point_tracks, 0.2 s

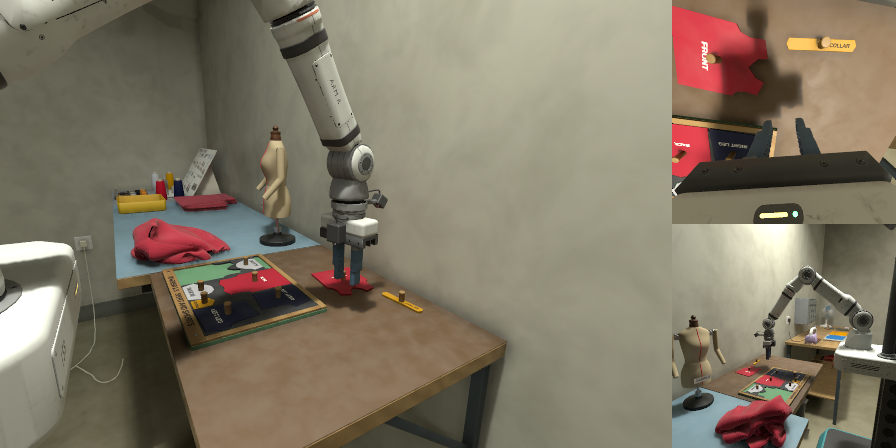R 22 103 679, -2 97 24, 72 18 -67, 32. Base. Camera 336, 2 -97 -24
0: (347.8, 216.1, 0.650)
1: (336.3, 270.8, 0.697)
2: (355.7, 278.3, 0.662)
base: (0.000, 0.000, 0.000)

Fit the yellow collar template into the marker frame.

0: (379.8, 216.6, 0.667)
1: (367.5, 270.0, 0.714)
2: (387.1, 277.4, 0.677)
